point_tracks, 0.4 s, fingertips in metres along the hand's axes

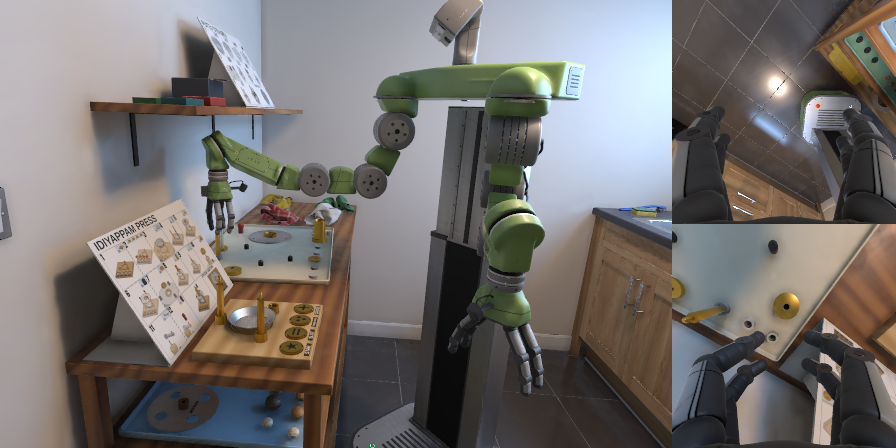R -364 11 1305, -3 97 25, 55 23 -80, 42, tips 19 -29 147, 18 29 147, -18 29 147, -18 -29 147. L 282 249 745, -4 96 26, -58 -23 78, 126, tips 18 74 147, 18 -74 147, -18 -74 147, -18 74 147. Base. Camera 1378, 4 -96 -26
0: (217.8, 188.8, 1.275)
1: (216.2, 224.2, 1.330)
2: (222.6, 228.7, 1.280)
3 thumb: (0.019, -0.029, 0.147)
4 index: (0.018, 0.029, 0.147)
5 middle: (-0.018, 0.029, 0.147)
6 ring: (-0.018, -0.029, 0.147)
10: (501.0, 300.4, 0.714)
11: (458.6, 342.9, 0.802)
12: (530.2, 383.2, 0.688)
13 thumb: (0.018, 0.074, 0.147)
14 index: (0.018, -0.074, 0.147)
15 middle: (-0.018, -0.074, 0.147)
16 ring: (-0.018, 0.074, 0.147)
base: (0.000, 0.000, 0.000)

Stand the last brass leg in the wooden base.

0: (211.8, 187.0, 1.365)
1: (210.4, 220.0, 1.421)
2: (216.2, 224.4, 1.371)
5 middle: (-0.018, 0.028, 0.147)
10: (501.0, 300.3, 0.714)
11: (458.6, 342.8, 0.802)
12: (530.2, 383.1, 0.688)
